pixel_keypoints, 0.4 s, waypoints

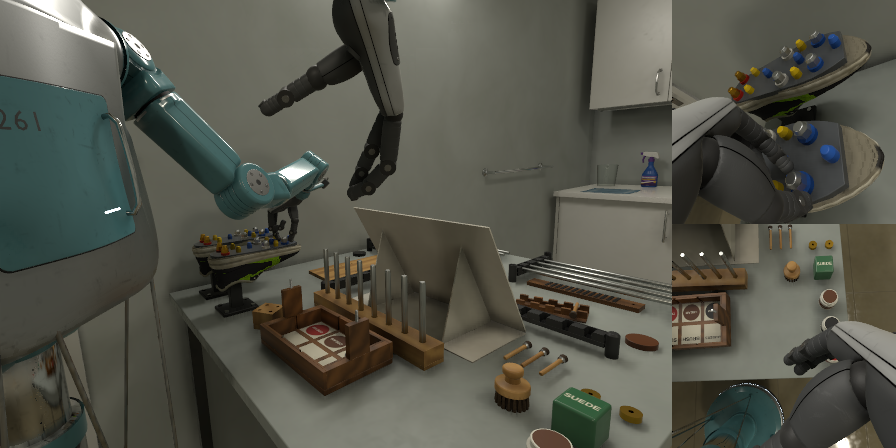R -20 -79 386, -66 61 44, 74 63 22, 96, tips 15 -12 123, 21 106 124, 4 106 125. L -148 37 1090, 4 98 19, 95 2 -32, 12, tips 15 -28 125, 15 -66 125, 6 -43 74. Base. Camera 416, -4 -98 -18

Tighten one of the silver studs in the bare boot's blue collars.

R566239500t500500500i500500500 L445456500452518503444519498t500494500i500504500m500500500 B500500500
